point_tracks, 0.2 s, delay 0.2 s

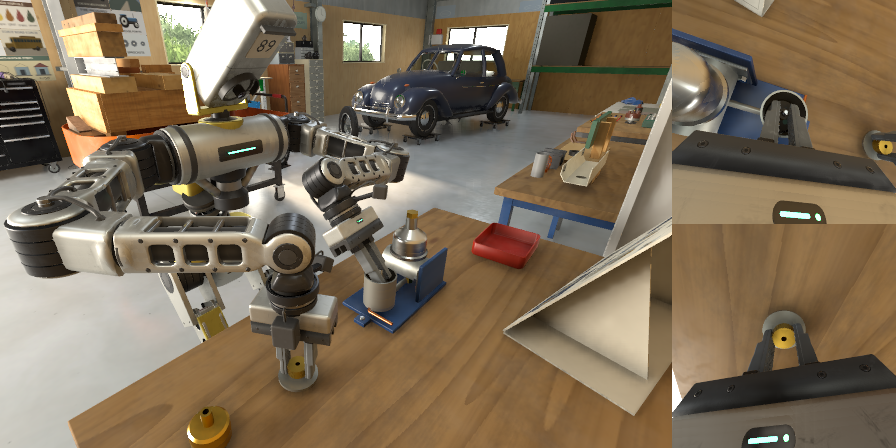R -57 211 515, 0 90 43, 97 10 -20, 27. L 82 95 634, 51 86 -2, -60 34 -72, 13. Base. Camera 1317, 0 -90 -43
0: (292.8, 299.8, 0.463)
1: (281.9, 361.7, 0.520)
2: (312.0, 367.5, 0.510)
10: (346.4, 218.6, 0.636)
11: (375.1, 278.9, 0.622)
12: (384.2, 270.9, 0.646)
base: (0.000, 0.000, 0.000)

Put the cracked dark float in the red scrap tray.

0: (292.6, 300.1, 0.463)
1: (276.6, 360.8, 0.521)
2: (317.5, 368.7, 0.508)
10: (346.5, 218.1, 0.635)
11: (377.0, 276.9, 0.626)
12: (382.6, 272.0, 0.640)
